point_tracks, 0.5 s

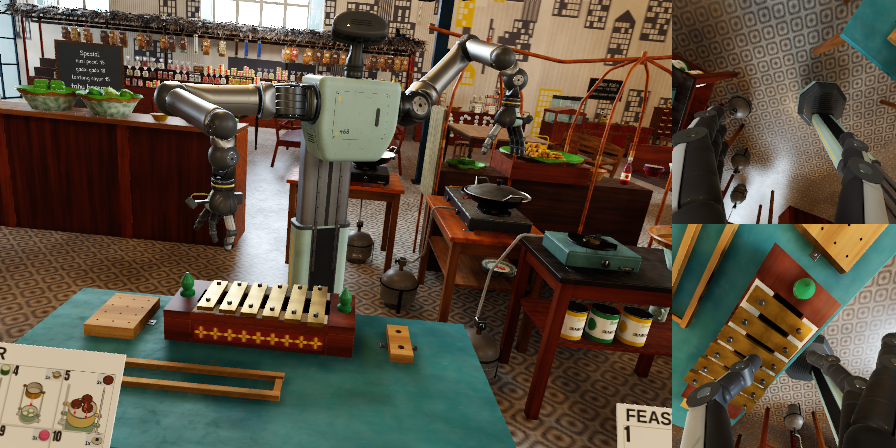R -311 47 1284, -10 94 31, -64 -30 70, 52, tips 0 -36 145, 23 102 129, 0 34 146, -23 103 129. L 570 -253 1631, -9 95 31, -90 5 -42, 126, tips 0 76 145, 23 -74 147, 0 -74 147, -23 -74 147. Base. Camera 1517, 9 -95 -31
0: (221.4, 197.7, 1.247)
1: (226.6, 244.7, 1.259)
2: (214.0, 236.0, 1.310)
3: (0.000, -0.036, 0.145)
4: (0.023, 0.102, 0.129)
5: (0.000, 0.034, 0.146)
6: (-0.023, 0.103, 0.129)
10: (507.6, 114.0, 1.593)
11: (484.2, 149.2, 1.600)
12: (516.3, 149.7, 1.662)
13: (0.000, 0.076, 0.145)
14: (0.023, -0.074, 0.147)
15: (0.000, -0.074, 0.147)
16: (-0.023, -0.074, 0.147)
base: (0.000, 0.000, 0.000)

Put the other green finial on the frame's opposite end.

0: (229.4, 193.3, 1.246)
1: (234.9, 240.4, 1.258)
2: (221.9, 231.9, 1.309)
3: (0.000, -0.035, 0.146)
6: (-0.023, 0.102, 0.129)
10: (507.7, 114.0, 1.593)
11: (484.3, 149.2, 1.599)
12: (516.4, 149.7, 1.662)
